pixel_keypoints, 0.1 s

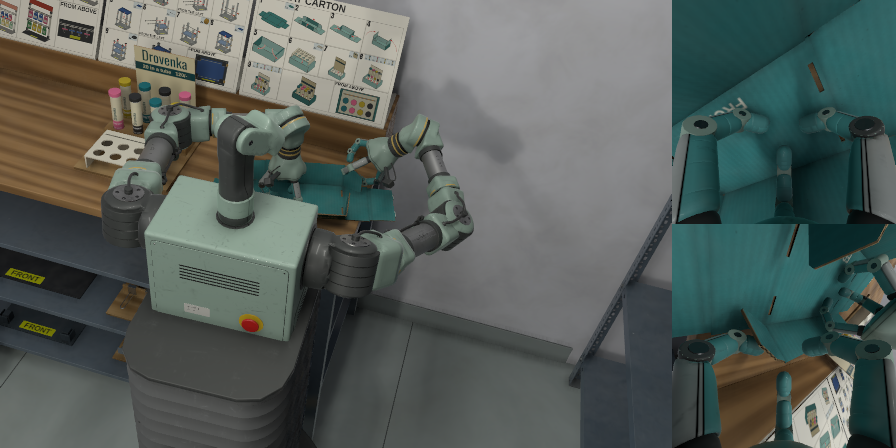R 35 -142 1892, -76 35 55, -61 -67 -42, 44, tips 0 -31 132, 26 15 132, -26 15 132. L -133 -68 1872, -10 73 68, -99 -6 -8, 37, tips 0 27 132, 23 -13 132, -23 -13 132. Base. Camera 1232, 11 -73 -68

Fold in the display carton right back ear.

R540390495512436492495409487t500500500i500500500m500500500 L451411503436463503461465503t500503502i502498502m495495503 B500500500
